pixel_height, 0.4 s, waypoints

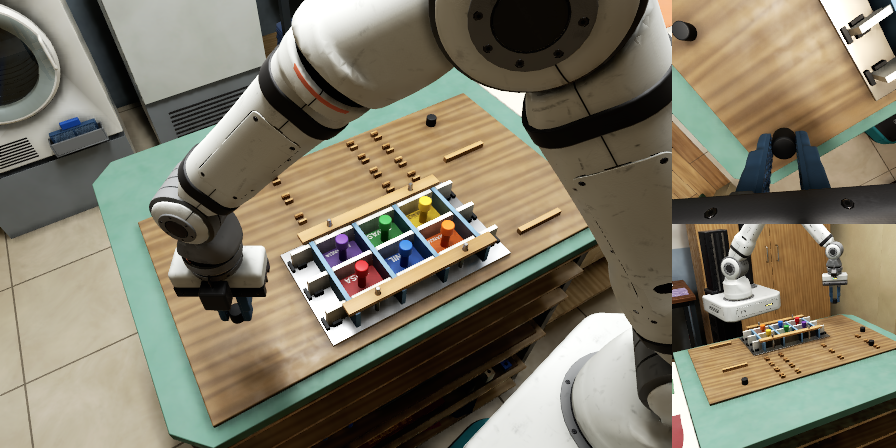R -167 593 344, -1 100 0, 100 1 -3, 20. Base. Camera 719, -4 77 64, 100 5 0

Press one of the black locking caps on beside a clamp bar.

R348278127501500499489 B500500500
